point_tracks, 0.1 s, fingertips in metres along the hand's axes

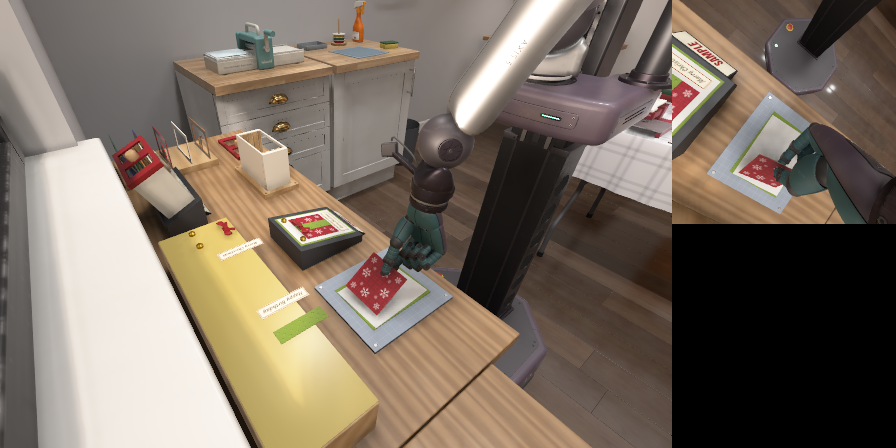R 93 80 601, -57 82 10, 57 31 76, 0, tips 15 40 124, 17 51 125, 6 45 63, -10 43 56, -22 42 50. Base. Camera 486, 0 -80 -60
0: (429.0, 212.8, 0.590)
1: (385.4, 267.7, 0.594)
2: (390.6, 270.1, 0.609)
3 thumb: (0.015, 0.040, 0.124)
4 index: (0.017, 0.051, 0.125)
5 middle: (0.006, 0.045, 0.063)
6 ring: (-0.010, 0.043, 0.056)
7 little: (-0.022, 0.042, 0.050)
base: (0.000, 0.000, 0.000)

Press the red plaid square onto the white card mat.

0: (432.1, 216.5, 0.597)
1: (388.6, 270.3, 0.602)
2: (393.8, 272.6, 0.617)
3 thumb: (0.017, 0.050, 0.120)
4 index: (0.018, 0.043, 0.122)
